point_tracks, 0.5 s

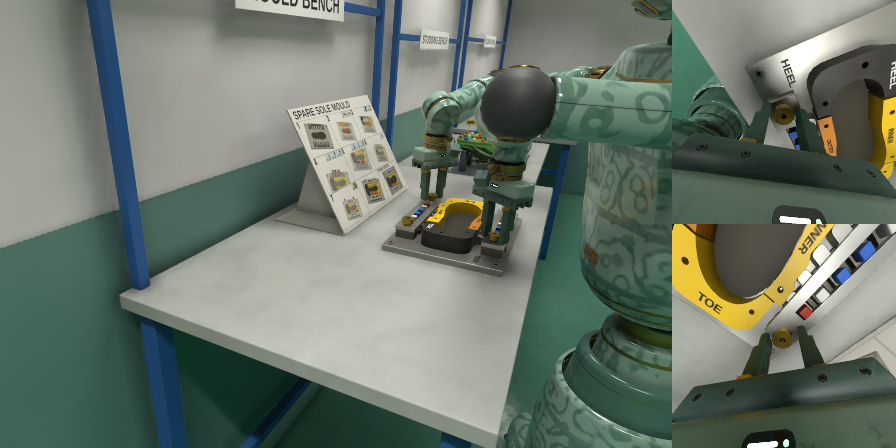R 246 -77 1156, -3 93 36, -89 15 -44, 36. L 324 21 920, -2 93 37, -48 -34 81, 36. Base. Camera 409, 3 -93 -37
0: (436.0, 146.6, 1.112)
1: (439.6, 191.8, 1.169)
2: (422.2, 194.4, 1.144)
10: (503.5, 176.3, 0.875)
11: (483.7, 228.5, 0.942)
12: (504.7, 238.2, 0.897)
base: (0.000, 0.000, 0.000)

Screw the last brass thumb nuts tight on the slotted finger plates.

0: (435.8, 146.7, 1.113)
1: (432.0, 192.2, 1.165)
2: (429.9, 194.3, 1.148)
10: (503.1, 176.1, 0.876)
11: (488.7, 232.2, 0.924)
12: (498.9, 234.0, 0.916)
